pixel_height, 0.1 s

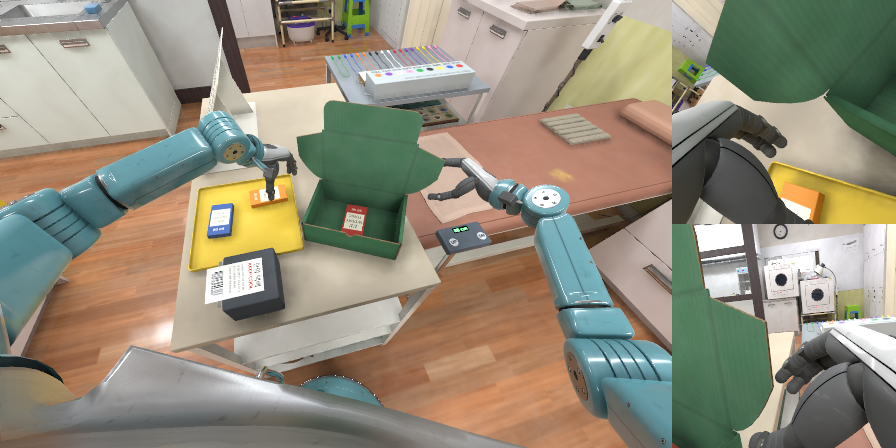R 237 435 438, -80 57 20, 3 -29 96, 53, tips 15 13 124, 21 81 125, 4 81 126. L -141 461 469, 0 100 -1, -42 -1 -91, 88, tips 15 5 124, 21 -98 125, 4 -98 125. Base. Head 12 54. Camera 553, 0 81 59, 100 0 0

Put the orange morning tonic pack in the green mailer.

R431182119500500500499t500501500i500500500m500500500 L278180087501480500499t500500500i500500500m500500500 B500500500
